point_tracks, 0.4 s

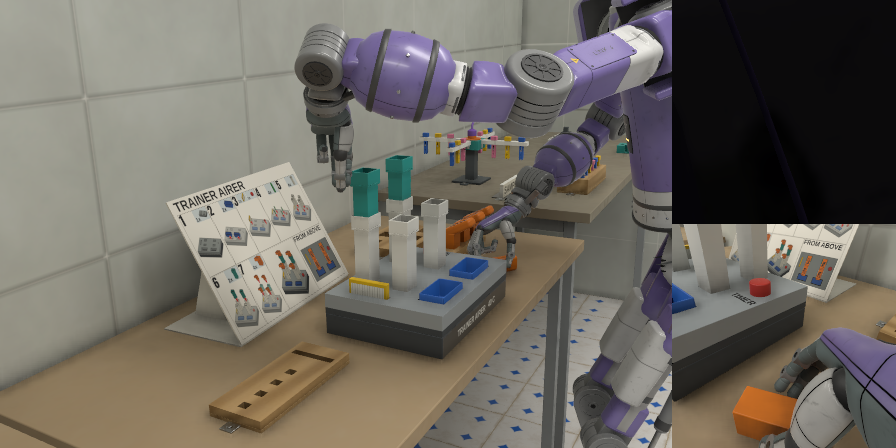R 362 87 1582, -2 97 -25, -100 0 8, 44, tips 15 17 125, 23 76 126, 6 76 125, -10 40 66. L 8 -69 1095, 4 96 27, -3 27 -96, 20, tips 15 -29 124, 23 -64 126, 6 -64 125, -10 -40 66. Base. Camera 563, -4 -96 -27
0: (491.0, 210.6, 1.612)
1: (507.3, 261.1, 1.579)
2: (478.9, 261.0, 1.585)
3: (0.015, 0.017, 0.125)
4: (0.023, 0.076, 0.126)
5: (0.006, 0.076, 0.125)
6: (-0.010, 0.040, 0.066)
10: (337.3, 103.0, 1.062)
11: (339.8, 182.2, 1.076)
12: (340.4, 176.8, 1.114)
13: (0.015, -0.029, 0.124)
14: (0.023, -0.064, 0.126)
15: (0.006, -0.064, 0.125)
16: (-0.010, -0.040, 0.066)
base: (0.000, 0.000, 0.000)

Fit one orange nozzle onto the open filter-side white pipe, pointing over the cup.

0: (491.1, 215.2, 1.610)
1: (507.5, 265.9, 1.577)
2: (479.0, 265.9, 1.582)
3: (0.015, 0.018, 0.125)
5: (0.006, 0.077, 0.125)
10: (337.2, 103.0, 1.062)
11: (339.8, 182.2, 1.076)
12: (340.4, 176.7, 1.114)
15: (0.006, -0.065, 0.126)
